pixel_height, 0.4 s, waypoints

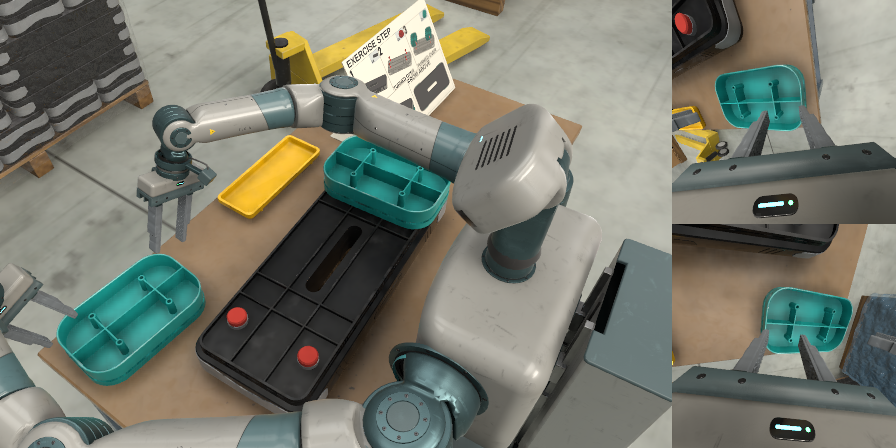R -361 903 746, -22 94 -26, -59 -34 -73, 56. L -528 903 539, 22 94 27, -59 34 -73, 56. Base. Camera 1064, -1 75 66, 100 1 0

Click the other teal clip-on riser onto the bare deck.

R174260090500501500500 L069342091500501501500 B500500500
